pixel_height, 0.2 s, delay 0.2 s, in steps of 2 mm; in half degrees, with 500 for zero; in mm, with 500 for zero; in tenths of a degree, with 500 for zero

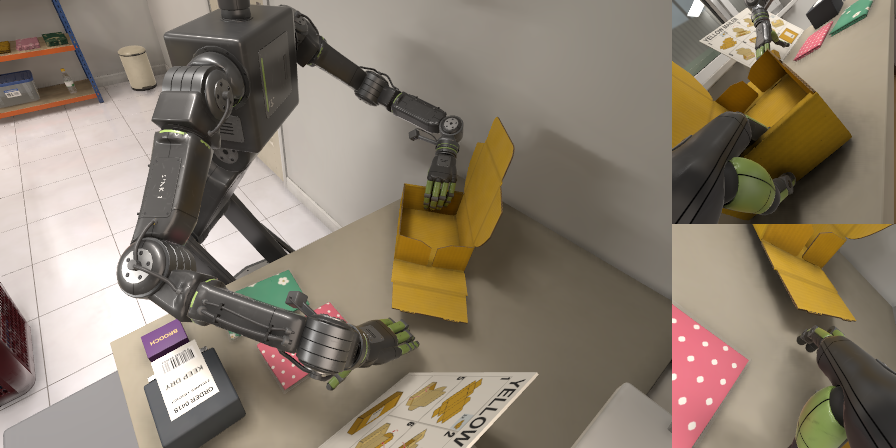R 59 632 317, 0 100 -1, 78 1 63, 96, tips 15 -36 107, 21 130 107, 4 130 108, -13 131 105, -30 124 85. L 268 636 786, -11 94 -33, 30 35 89, 4, tips 14 -45 122, 22 -65 125, 4 -63 125, -12 -62 122, -28 -63 109. Base. Camera 1460, 0 67 74, 100 0 0

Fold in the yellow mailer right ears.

R366359414t501500500i500500500m500500500r500500500l500501499 L428202411493500503497t502479489i499517494m500507497r500504499l500500500 B500500500
